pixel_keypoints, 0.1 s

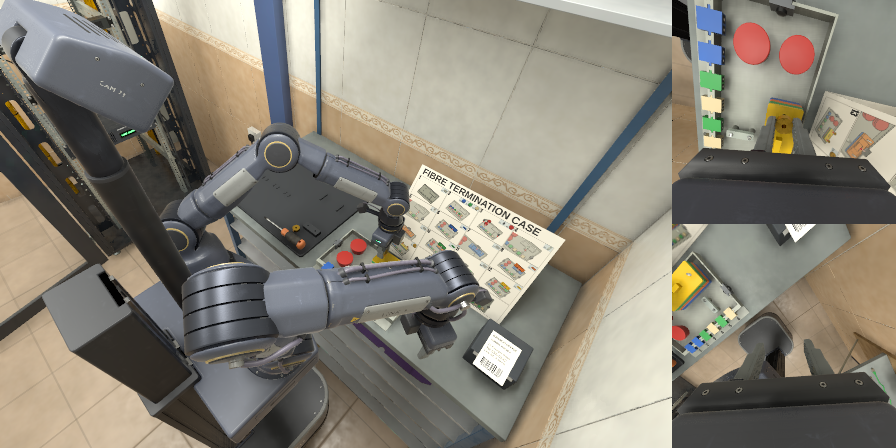R 162 228 666, -2 65 76, 27 74 -62, 56. L 145 82 1010, -3 65 76, 57 -61 55, 24. Base. Camera 902, 2 -65 -76

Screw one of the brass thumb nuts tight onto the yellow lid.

R593628500 L551502505549535501543546507 B500500500
